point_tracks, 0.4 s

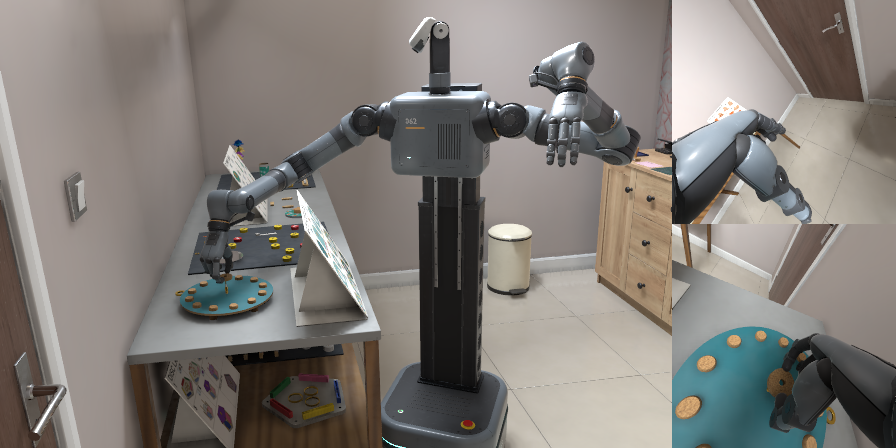R -326 157 1759, 14 90 42, -33 44 -83, 19, tips 17 22 108, 26 69 109, 6 44 65, -13 42 58. L 496 -157 1352, 5 95 30, 39 -30 87, 96, tips 17 13 122, 29 -106 123, 6 -107 125, -18 -107 121. Base. Camera 736, -5 -95 -30
0: (213.5, 240.4, 1.709)
1: (226.0, 273.6, 1.775)
2: (219.6, 280.4, 1.743)
3: (0.017, 0.022, 0.108)
4: (0.026, 0.069, 0.109)
5: (0.006, 0.044, 0.065)
6: (-0.013, 0.042, 0.058)
10: (560.6, 98.3, 1.316)
11: (559.3, 147.9, 1.403)
12: (555.4, 158.2, 1.302)
13: (0.017, 0.013, 0.122)
14: (0.029, -0.106, 0.123)
15: (0.006, -0.107, 0.125)
16: (-0.018, -0.107, 0.121)
base: (0.000, 0.000, 0.000)

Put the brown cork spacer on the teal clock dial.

0: (213.9, 243.7, 1.713)
1: (225.2, 278.1, 1.773)
2: (221.3, 282.2, 1.753)
3: (0.018, 0.025, 0.107)
4: (0.026, 0.065, 0.107)
6: (-0.013, 0.041, 0.059)
10: (560.7, 97.9, 1.317)
11: (559.4, 147.5, 1.404)
12: (555.5, 157.7, 1.303)
